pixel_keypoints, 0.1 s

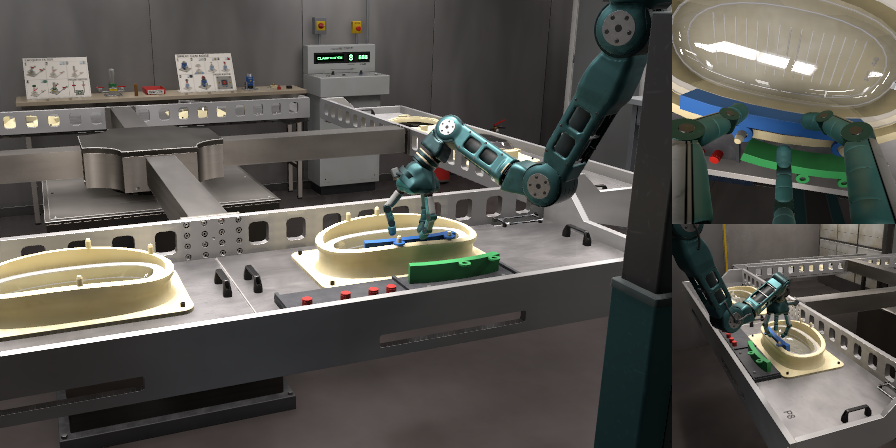R 186 14 1748, -3 97 23, 100 2 2, 57, tips 0 -53 152, 27 15 152, -23 14 153. Base. Camera 1523, 0 -96 -29

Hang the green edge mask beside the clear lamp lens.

R589425484567500484602501489t500512500i507504500m490506500 B500500500
